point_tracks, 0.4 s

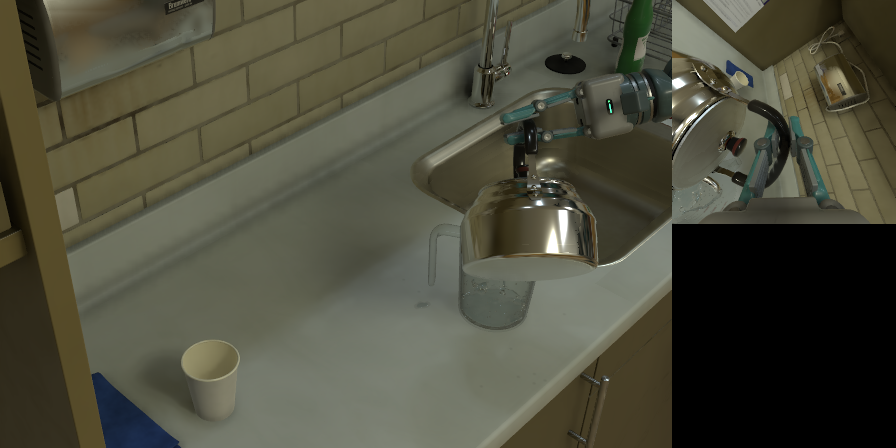R 218 -118 1178, -97 23 2, -23 -96 -13, 12. Base. Camera 954, 1 -80 -60
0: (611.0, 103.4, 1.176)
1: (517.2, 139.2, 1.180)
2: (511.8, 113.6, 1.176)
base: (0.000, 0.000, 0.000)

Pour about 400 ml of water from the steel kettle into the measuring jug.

0: (611.4, 102.0, 1.177)
1: (516.9, 132.9, 1.180)
2: (513.4, 116.8, 1.178)
